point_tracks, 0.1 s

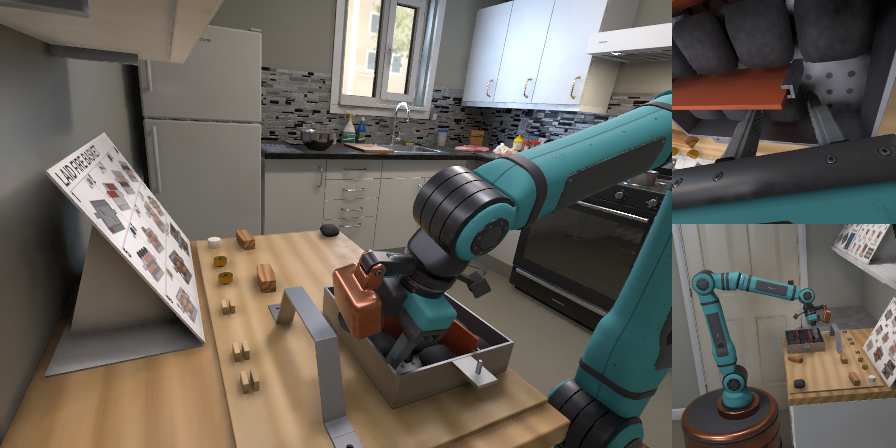R 63 169 497, -34 81 48, 37 58 -72, 50. Camera 355, 7 -94 -32
0: (418.4, 280.6, 0.440)
1: (368.8, 323.4, 0.523)
2: (392.2, 364.7, 0.472)

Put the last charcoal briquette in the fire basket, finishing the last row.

0: (421.2, 276.3, 0.436)
1: (369.0, 317.0, 0.523)
2: (396.8, 365.4, 0.464)
